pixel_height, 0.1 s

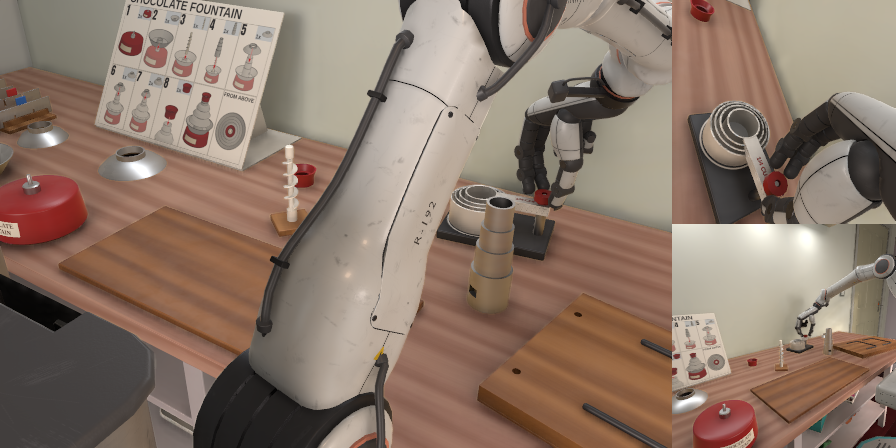R 323 457 899, 1 100 0, -28 0 96, 32, tips 21 40 177, 34 94 179, 9 93 178, -14 57 94, -31 55 85. Base. Camera 553, 0 50 87, 100 0 0

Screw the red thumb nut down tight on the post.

R546188095499464501501t500499500i500500500m500500500r500500500l500500500 B500500500
